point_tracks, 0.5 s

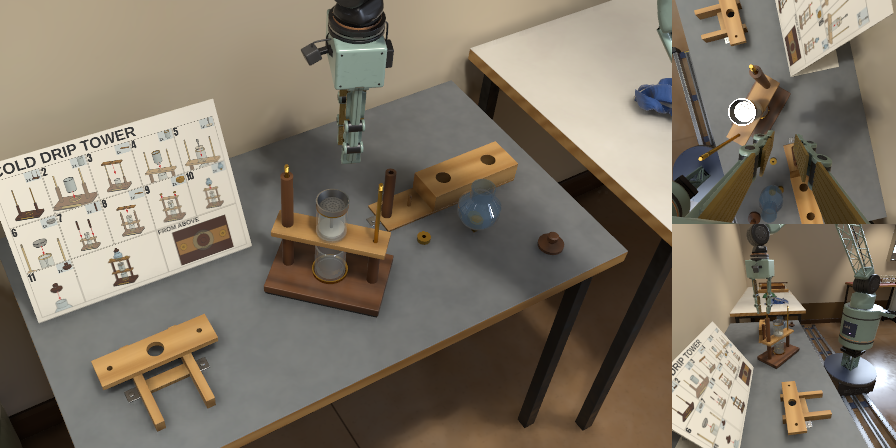R 23 -145 1508, -4 68 73, -14 -73 67, 40. Base. Camera 1275, 3 -67 -74
0: (351.5, 87.5, 1.420)
1: (350.6, 152.6, 1.488)
2: (345.6, 130.4, 1.528)
base: (0.000, 0.000, 0.000)

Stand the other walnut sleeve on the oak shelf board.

0: (393.5, 96.8, 1.509)
1: (391.3, 157.6, 1.577)
2: (385.6, 136.4, 1.617)
